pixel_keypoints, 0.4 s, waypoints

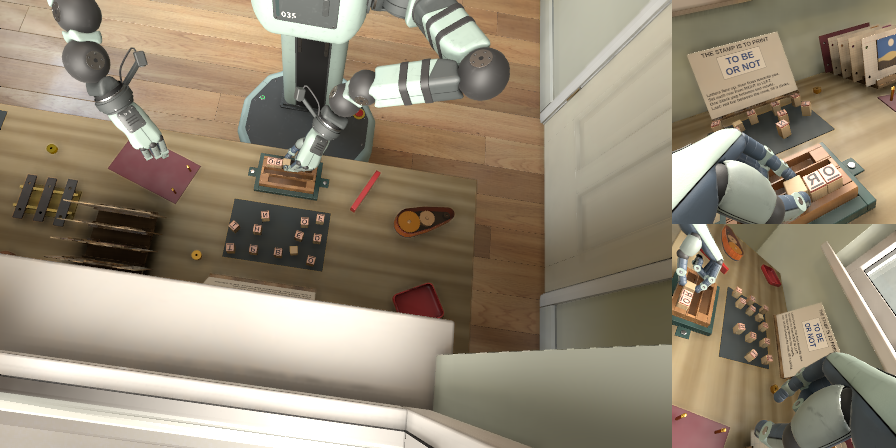R -356 -151 905, -9 33 94, 66 72 -19, 12, tips 13 22 104, 13 57 105, 5 36 62, -8 34 55. L -112 -145 1059, -64 17 74, 10 -95 31, 6, tips 13 -26 104, 13 -52 105, 6 -38 53, -9 -36 47. Base. Camera 1026, 8 -29 -95

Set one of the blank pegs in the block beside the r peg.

R302336500318378499326392501t500500500i500499500m500500500r500500500 L482385509451403507451414509t501490497i501510497m500500500r500500500 B500500500
